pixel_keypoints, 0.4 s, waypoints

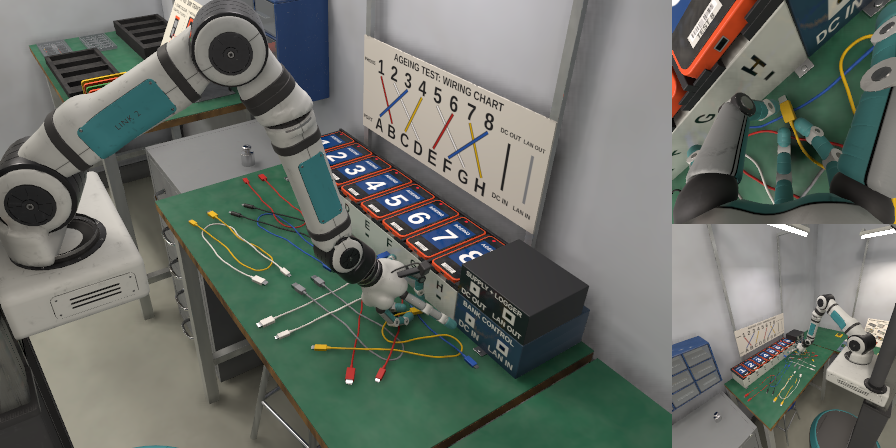R 152 164 1237, 59 47 65, -69 72 10, 28, tips 0 -22 147, 113 -36 129, 13 18 147, -13 18 147, -113 -37 129. Base. Camera 861, -1 -82 -57

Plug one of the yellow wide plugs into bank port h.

R541585501579611502567631501t500505499i499500502m498496499r502497498l501500500 B500500500
